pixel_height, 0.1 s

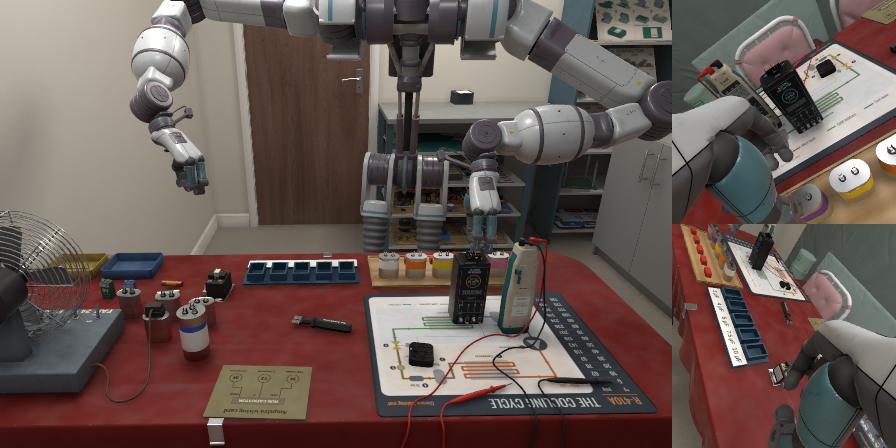R -378 404 1157, -1 100 -1, 70 0 -72, 10, tips 24 37 133, 26 80 136, 8 54 93. L 334 491 1030, -1 100 0, -1 0 100, 44, tips 21 -26 153, 34 -90 155, 9 -90 154. Base. Camera 600, 0 39 92, 100 1 0

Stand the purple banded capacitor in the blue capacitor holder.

R191193194500499500500t500500500i500500500m500500499 L475242108500500500501t500500500i500500500m500500500 B500500500
